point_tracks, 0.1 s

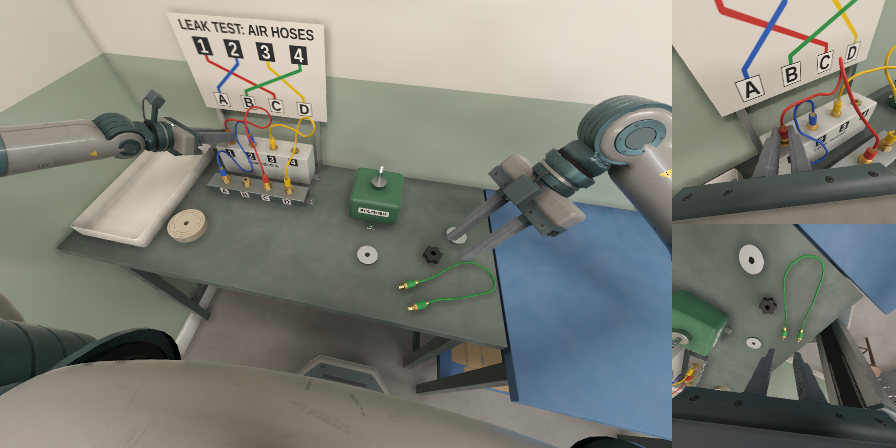R 237 39 486, -47 61 64, 26 79 -56, 34. L -312 -255 735, 51 -29 81, 81 49 -33, 15. Camera 1403, 0 -58 -82
0: (519.2, 201.9, 0.409)
1: (452.9, 232.3, 0.501)
2: (468.2, 256.1, 0.471)
10: (185.1, 134.6, 0.638)
11: (230.3, 136.4, 0.729)
12: (222.2, 131.9, 0.741)

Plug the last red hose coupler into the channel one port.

0: (519.1, 201.8, 0.409)
1: (452.9, 232.2, 0.501)
2: (468.2, 255.9, 0.471)
10: (188.9, 139.6, 0.651)
11: (231.0, 141.4, 0.747)
12: (226.5, 138.8, 0.754)
